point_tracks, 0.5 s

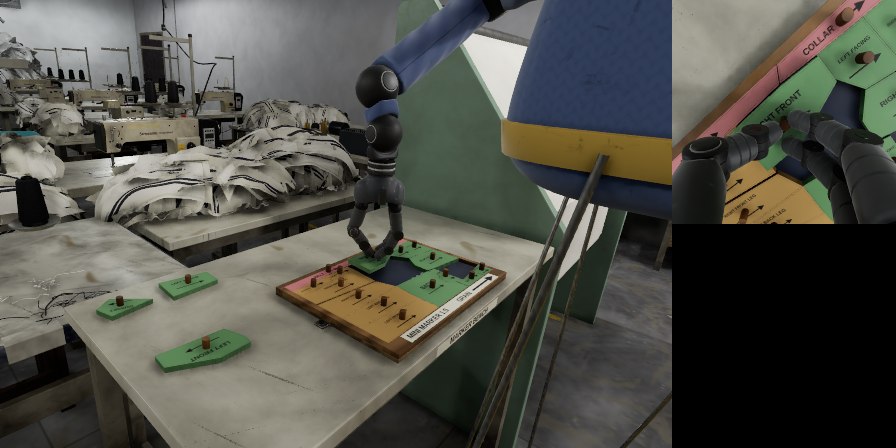R 88 58 957, -4 94 35, 100 2 7, 1, tips 0 -13 176, 15 13 178, -15 8 177. Base. Camera 427, 5 -94 -33
0: (377.7, 198.2, 0.915)
1: (368.9, 248.1, 0.956)
2: (378.1, 248.3, 0.958)
3: (0.000, -0.013, 0.176)
4: (0.015, 0.013, 0.178)
5: (-0.015, 0.008, 0.177)
base: (0.000, 0.000, 0.000)

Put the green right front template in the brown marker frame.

0: (377.9, 200.1, 0.916)
1: (369.4, 249.9, 0.957)
2: (378.1, 250.0, 0.958)
3: (0.000, -0.010, 0.175)
4: (0.015, 0.009, 0.177)
